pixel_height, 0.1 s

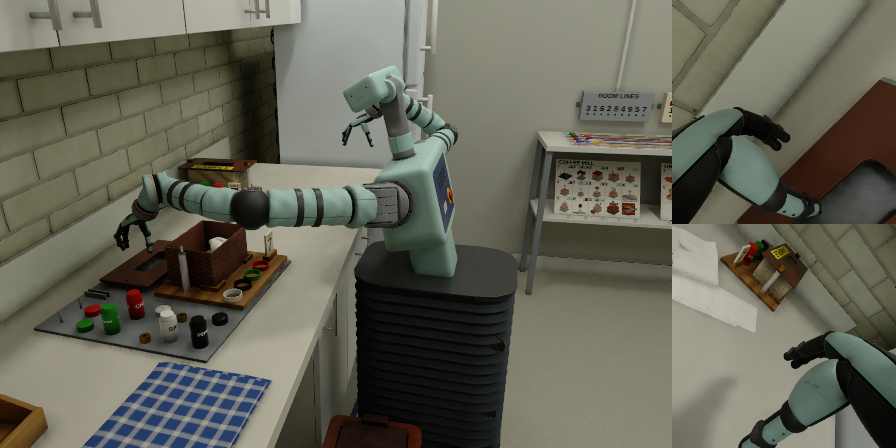R 74 447 1846, 0 100 0, -95 0 30, 81, tips 13 -10 103, 18 89 104, 3 90 105. L -533 578 1259, -1 100 0, 96 1 -29, 62, tips 13 -2 105, 20 -77 106, 5 -77 105. Base. Camera 640, 0 38 93, 100 1 0

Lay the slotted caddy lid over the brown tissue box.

R357143193500500500500t500500500 L136246062500500500499t500500500i500500500m500500500 B500500500
